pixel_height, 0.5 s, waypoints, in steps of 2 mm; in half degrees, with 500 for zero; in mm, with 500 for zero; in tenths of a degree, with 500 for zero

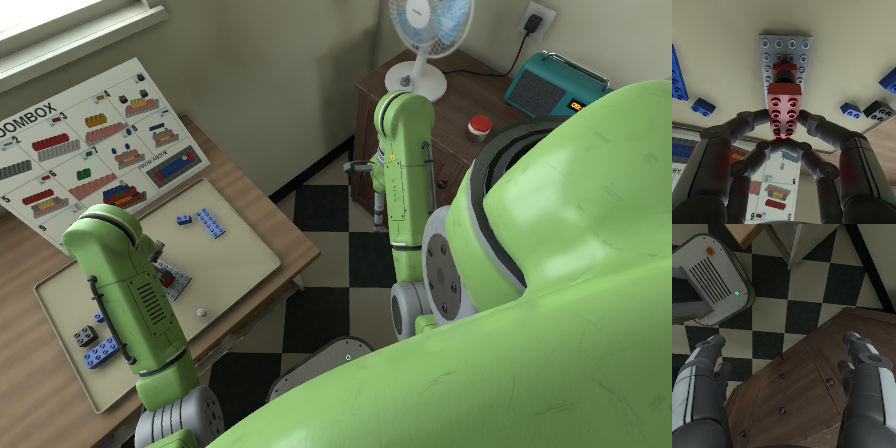R 102 621 390, -3 100 2, -10 -2 99, 126, tips 18 -74 147, 18 74 147, -18 74 147, -18 -74 147. L -430 644 240, -37 91 18, -46 -1 -89, 25, tips 19 20 146, 18 -21 146, -18 -5 145, -18 5 145. Base. Camera 1538, 0 89 46, 100 0 0

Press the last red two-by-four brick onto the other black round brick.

R379198458 L140263441501500500486t500475488i500537481m500533477r500468477 B500500500
